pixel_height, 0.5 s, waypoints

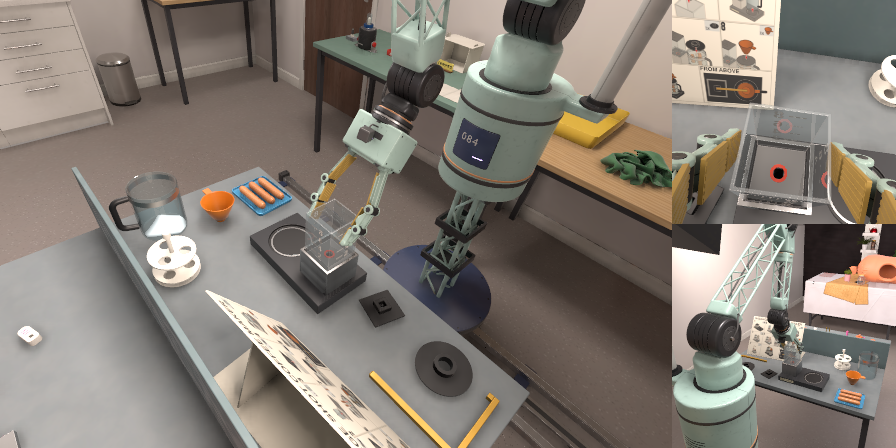R 34 557 610, -43 82 -38, -67 0 75, 99. Camera 767, 5 68 74, 100 -7 0

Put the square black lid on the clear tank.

R334202271500500500500
